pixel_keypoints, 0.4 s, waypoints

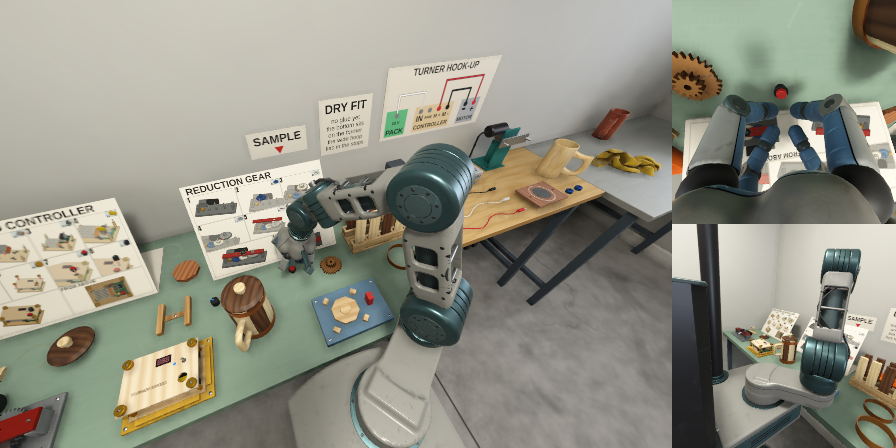R -138 98 771, -28 49 82, -87 -49 -1, 26, tips 0 -23 157, 24 0 156, 0 22 156, -21 0 156. Base. Camera 698, 0 -70 -71

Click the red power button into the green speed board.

R448510517461553488445544508t500498501i501500501m500504501r496500501 B500500500
